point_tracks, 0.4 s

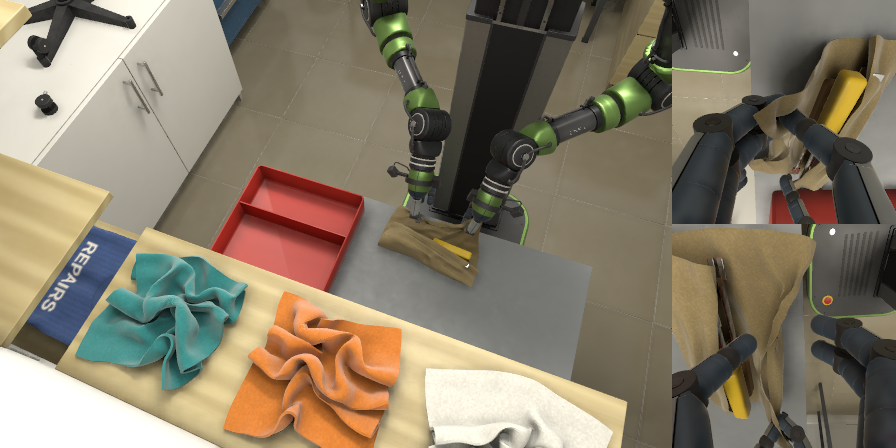R 218 -40 1285, 16 57 81, 39 -79 48, 44, tips 0 -31 145, 12 30 147, -12 30 147. L 326 5 1239, -11 48 87, -38 79 -48, 0, tips 0 5 147, 12 -5 147, -12 -4 148. Base. Camera 1183, -8 -48 -88
0: (419.9, 177.0, 1.189)
1: (417.0, 217.1, 1.270)
2: (424.8, 197.8, 1.301)
3: (0.000, -0.031, 0.145)
4: (0.012, 0.030, 0.147)
5: (-0.012, 0.030, 0.147)
10: (486.5, 199.6, 1.135)
11: (467.0, 228.2, 1.234)
12: (469.1, 221.7, 1.244)
13: (0.000, 0.005, 0.147)
14: (0.012, -0.005, 0.147)
15: (-0.012, -0.004, 0.148)
base: (0.000, 0.000, 0.000)

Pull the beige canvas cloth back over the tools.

0: (421.1, 177.2, 1.188)
1: (418.6, 217.2, 1.268)
2: (425.4, 201.1, 1.296)
3: (0.000, -0.026, 0.145)
4: (0.012, 0.025, 0.147)
5: (-0.012, 0.025, 0.147)
10: (486.5, 199.6, 1.135)
11: (467.1, 228.2, 1.234)
12: (469.1, 221.8, 1.244)
13: (0.000, -0.007, 0.141)
14: (0.012, 0.003, 0.143)
15: (-0.012, 0.007, 0.144)
